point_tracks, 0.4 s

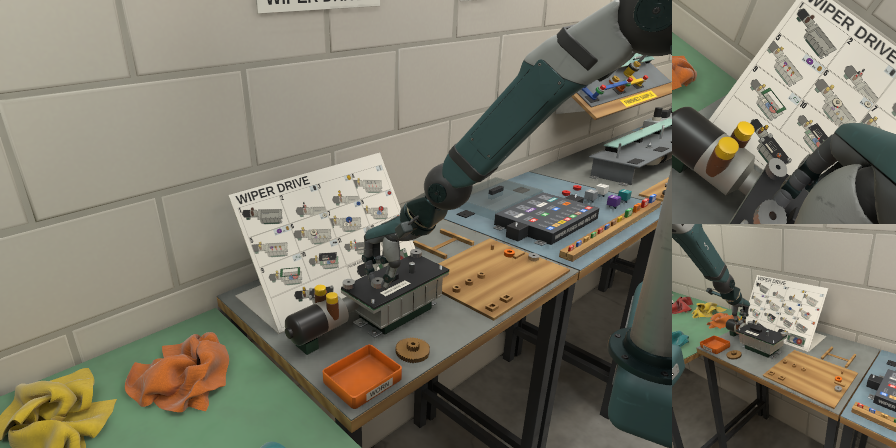R 81 103 935, -8 94 32, -63 -30 72, 10, tips 16 30 124, 16 64 125, 7 45 63. Base. Camera 1472, -4 -91 -41
0: (384.8, 217.6, 0.896)
1: (383.4, 280.8, 0.924)
2: (372.5, 275.0, 0.946)
3: (0.016, 0.030, 0.124)
4: (0.016, 0.064, 0.125)
5: (0.007, 0.045, 0.063)
base: (0.000, 0.000, 0.000)

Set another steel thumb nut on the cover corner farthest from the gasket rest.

0: (379.6, 228.5, 0.899)
1: (376.8, 290.4, 0.930)
2: (369.4, 286.3, 0.944)
3: (0.017, 0.043, 0.121)
4: (0.017, 0.052, 0.122)
